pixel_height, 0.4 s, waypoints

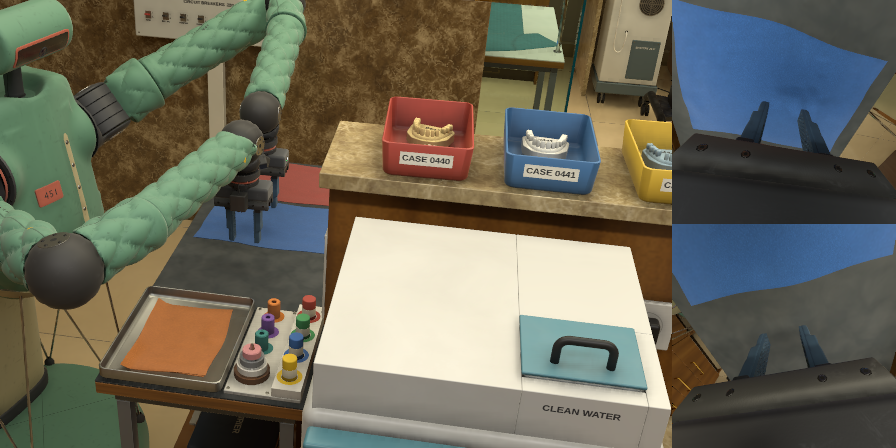R -149 939 1614, 3 100 0, 98 -3 -17, 42. L -124 938 1766, 2 100 -1, -99 2 17, 42. Base. Camera 998, 2 49 87, 100 -4 0

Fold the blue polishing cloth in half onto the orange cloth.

R259228039500499496500 L275195040500500496500 B500500500
